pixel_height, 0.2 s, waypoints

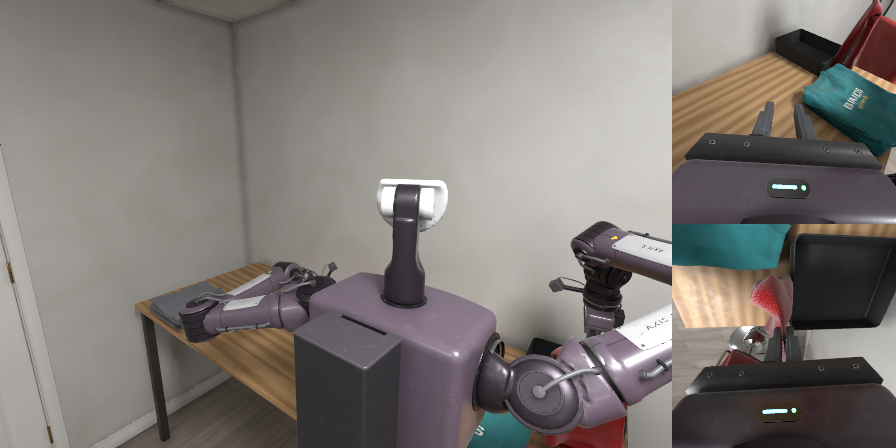R 594 484 721, 5 99 9, 54 -10 83, 5. L 82 536 1036, 91 42 2, 2 1 -100, 29. Base. Camera 779, 0 24 97, 100 0 0

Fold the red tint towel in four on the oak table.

R589348288498502501499 L361306243500500500500 B500500500
